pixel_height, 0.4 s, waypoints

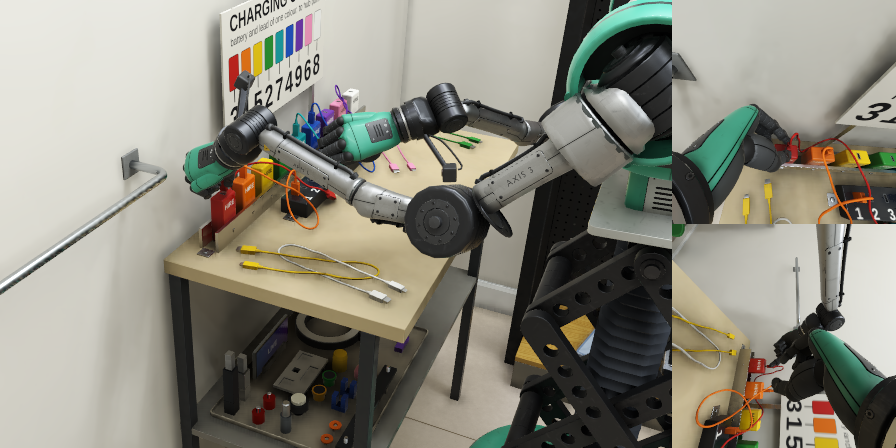R 3 579 1198, -67 63 39, -65 -24 -72, 14, tips 15 26 124, 15 67 126, 6 43 74, -10 40 66, -21 39 59. L -175 626 1232, 19 76 62, 98 -17 -9, 0, tips 10 -36 124, 18 -56 126, 7 -45 62, -10 -43 56, -22 -42 51. Base. Camera 744, 2 50 87, 100 -4 0

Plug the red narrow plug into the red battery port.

R324166165500500500501t500500500i500501500m500500500r500500500l500501499 L221179117t509478492i501519492m500501501r500500500l501501501 B500500500
